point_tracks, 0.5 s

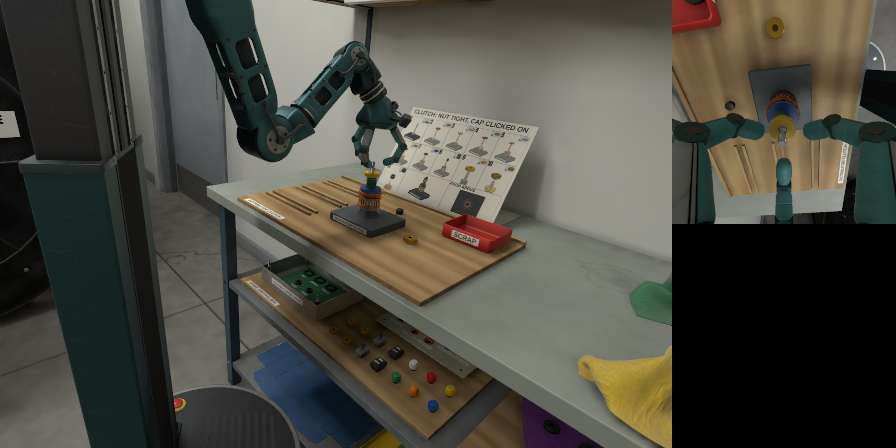R 89 -143 960, -6 92 39, -99 -2 -11, 48, tips 0 -33 137, 28 16 137, -28 16 136. Base. Camera 398, 6 -92 -38
0: (376.6, 113.4, 0.914)
1: (385.2, 164.7, 0.964)
2: (357.7, 163.7, 0.956)
3: (0.000, -0.033, 0.137)
4: (0.028, 0.016, 0.137)
5: (-0.028, 0.016, 0.136)
base: (0.000, 0.000, 0.000)

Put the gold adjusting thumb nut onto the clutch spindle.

0: (387.8, 99.1, 0.882)
1: (394.5, 153.1, 0.930)
2: (369.6, 151.7, 0.927)
3: (0.000, -0.028, 0.136)
4: (0.022, 0.013, 0.135)
5: (-0.023, 0.013, 0.134)
